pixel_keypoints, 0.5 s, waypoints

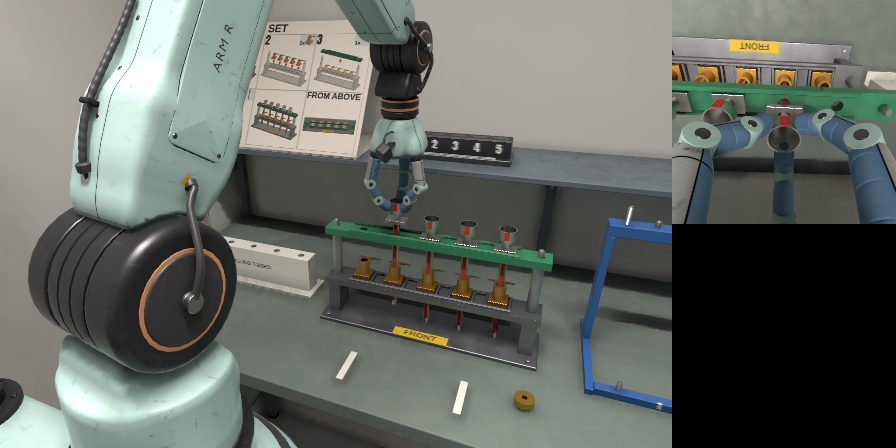R 106 -38 795, 3 90 44, -63 -32 71, 21, tips 0 -17 146, 15 9 146, -18 10 146. Base. Camera 558, -3 -91 -42

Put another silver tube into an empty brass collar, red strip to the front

R561388514564490520554483507t500524487i472484479m529482479
